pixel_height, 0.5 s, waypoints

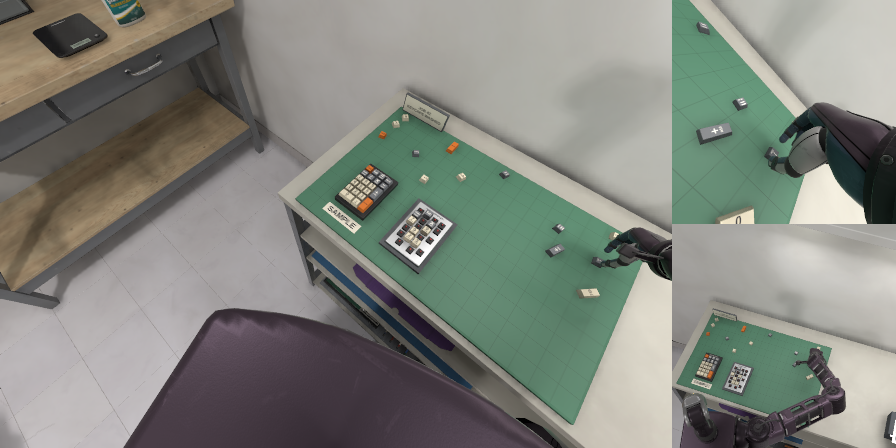R 554 537 205, -1 100 1, 55 0 84, 13, tips 12 22 104, 12 57 105, 5 37 62, -8 33 55, -18 33 50. Base. Camera 587, 0 89 46, 100 0 0

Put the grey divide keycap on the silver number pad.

R612255050499508499501t500499500i500500500m500500500r500500500l500499499 B500500500
